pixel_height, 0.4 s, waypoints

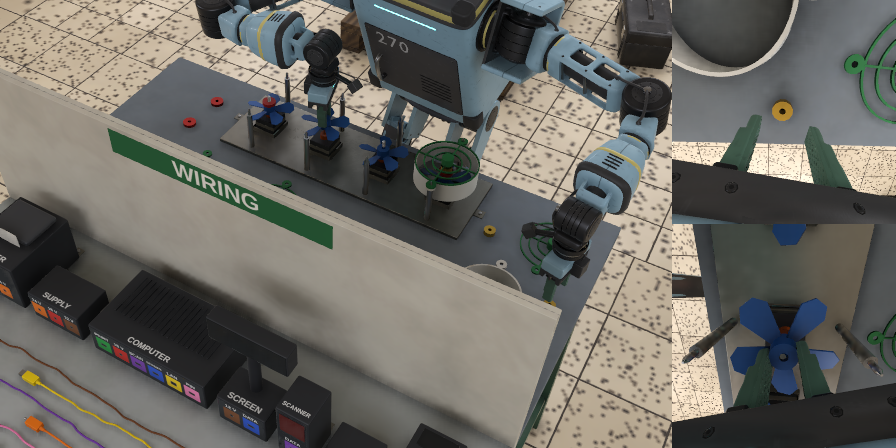R -13 1330 1609, 2 100 5, -26 5 -96, 27. L 475 1373 1115, 0 100 0, 67 0 74, 48. Base. Camera 1445, 1 73 69, 100 -1 0

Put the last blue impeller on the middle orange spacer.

R323124089495500502497 L555286072 B500500500
